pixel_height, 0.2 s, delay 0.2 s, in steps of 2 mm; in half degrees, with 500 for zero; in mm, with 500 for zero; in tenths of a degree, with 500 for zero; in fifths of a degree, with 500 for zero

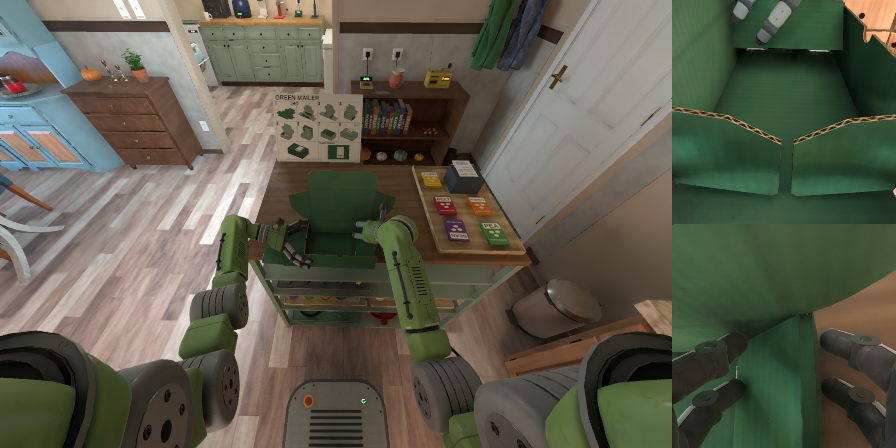R 113 622 483, -14 76 63, 98 20 -2, 46, tips 18 -31 146, 18 31 147, -18 34 147, -18 -36 147. L -84 647 450, 95 31 -3, -3 0 -100, 126, tips 19 81 140, 18 -78 141, -18 -79 141, -18 82 140. Base. Head 0 50. Camera 1576, 0 77 64, 100 0 0

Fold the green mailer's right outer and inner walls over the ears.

R368234471500500485487t500508500i500495500m500502500r500501500 L311243464500500500500t500478507i500541508m500542508r500454509 B500500500 E500500
